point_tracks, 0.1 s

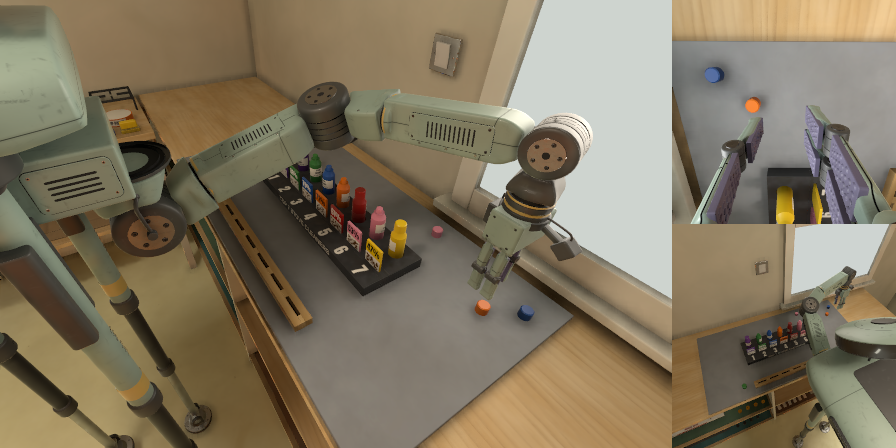R 269 92 583, -2 77 64, -84 33 -43, 43. Base. Camera 606, 2 -77 -64
0: (517.4, 222.5, 0.506)
1: (503.6, 269.3, 0.596)
2: (479.9, 284.0, 0.570)
base: (0.000, 0.000, 0.000)

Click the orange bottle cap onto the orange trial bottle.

0: (517.0, 222.2, 0.507)
1: (503.4, 269.1, 0.596)
2: (479.8, 283.7, 0.570)
base: (0.000, -0.027, 0.000)
